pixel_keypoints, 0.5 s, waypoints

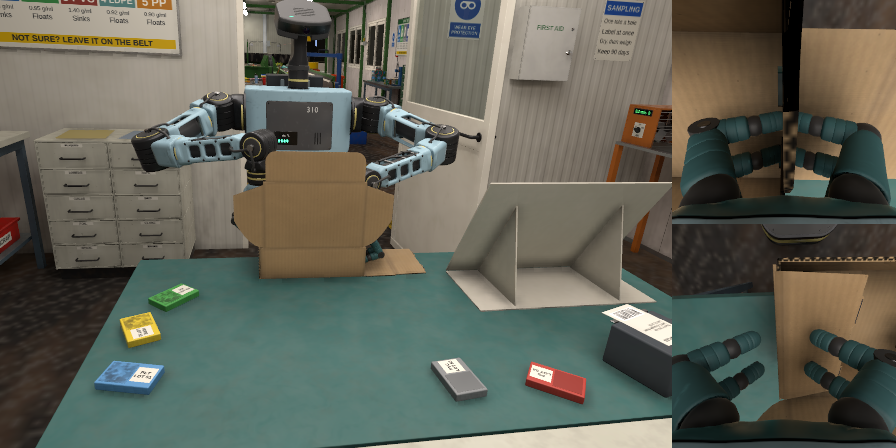R -177 30 1128, -1 94 33, 99 -3 13, 44, tips 19 -28 113, 19 31 115, -19 29 113, -19 -28 113. L 55 107 1183, -4 94 33, 99 -1 15, 0, tips 18 7 105, 19 -5 103, -19 -7 102, -19 5 102. Base. Camera 1347, 4 -94 -34

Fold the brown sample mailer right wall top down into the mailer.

R425463509424534512436533507t500514492i500478488m500480489r500520488 L523500503524565504517566504t500491493i500513490m500514491r500488493 B500500500
